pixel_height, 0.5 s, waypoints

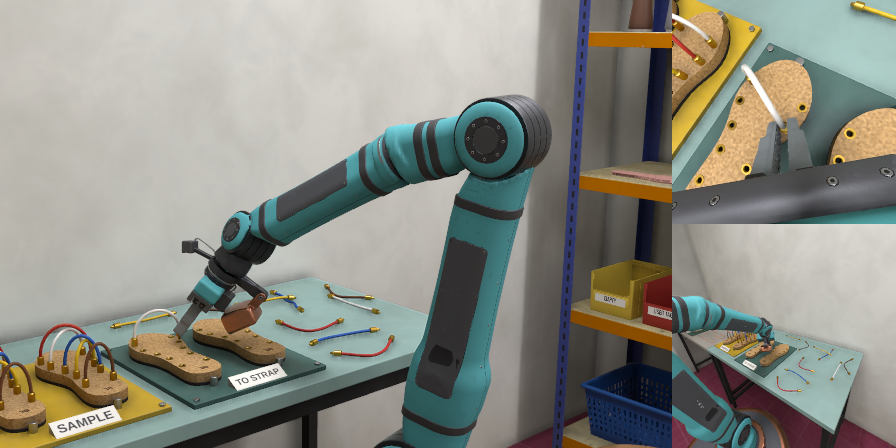R -291 562 1663, -59 80 6, 12 1 99, 10. Camera 627, 0 21 98, 100 -1 0

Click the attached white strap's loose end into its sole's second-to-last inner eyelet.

R180334049500500499491
